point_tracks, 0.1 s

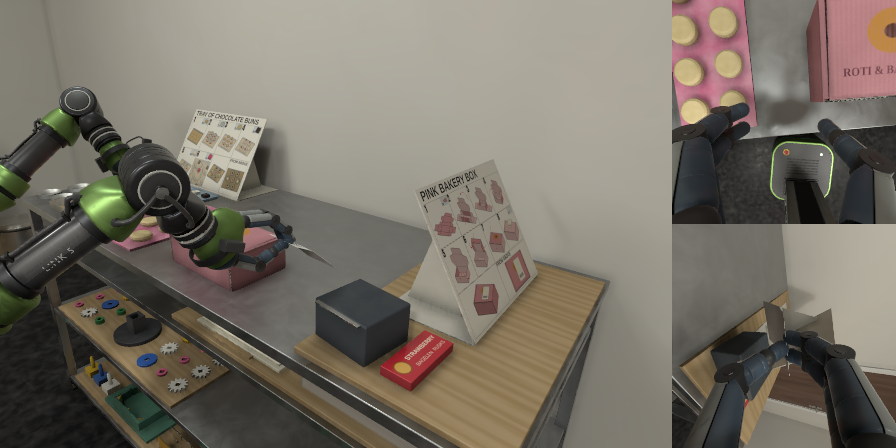R -89 29 708, 68 7 73, 24 -96 -13, 0, tips 0 -4 144, 12 8 146, -12 8 146. L -456 -53 1028, 24 80 54, 65 28 -71, 75, tips 0 47 146, 12 -45 146, -12 -45 146. Base. Camera 463, 2 -94 -35
0: (215.2, 237.4, 0.620)
1: (278.8, 247.0, 0.709)
2: (281.5, 235.2, 0.706)
3: (0.000, -0.004, 0.144)
4: (0.012, 0.008, 0.146)
5: (-0.012, 0.008, 0.146)
10: (115.4, 155.3, 0.963)
11: (148.8, 205.5, 0.994)
12: (135.1, 195.8, 1.062)
13: (0.000, 0.047, 0.146)
14: (0.012, -0.045, 0.146)
15: (-0.012, -0.045, 0.146)
base: (0.000, 0.000, 0.000)

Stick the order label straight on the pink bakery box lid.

0: (196.7, 223.1, 0.682)
1: (256.2, 232.3, 0.773)
2: (258.5, 221.5, 0.771)
3: (0.000, 0.016, 0.132)
4: (0.012, -0.011, 0.137)
5: (-0.012, -0.011, 0.137)
10: (115.5, 155.3, 0.963)
11: (148.9, 205.6, 0.994)
12: (135.1, 195.8, 1.062)
13: (0.000, 0.048, 0.146)
14: (0.012, -0.046, 0.146)
15: (-0.012, -0.046, 0.147)
